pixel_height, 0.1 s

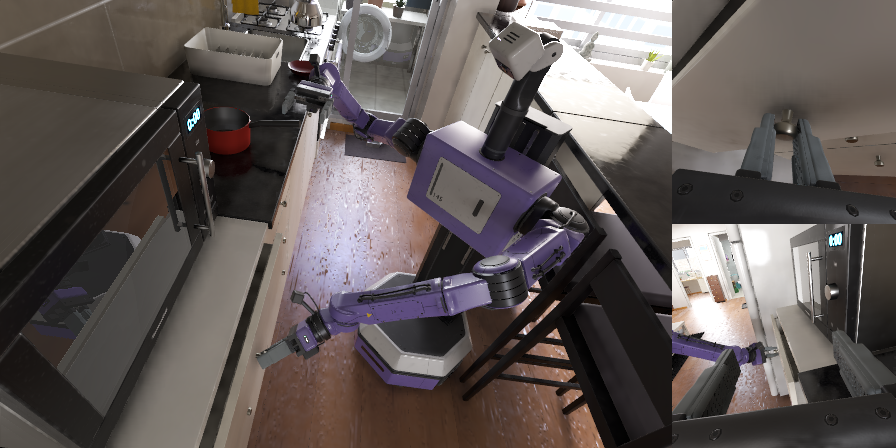R -32 461 894, -24 7 -97, -97 -3 24, 94. L -67 793 366, -83 40 -40, 4 75 66, 21. Camera 856, 8 69 72, 99 -12 0

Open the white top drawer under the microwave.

R303111396500500500500 L290361062500500498479
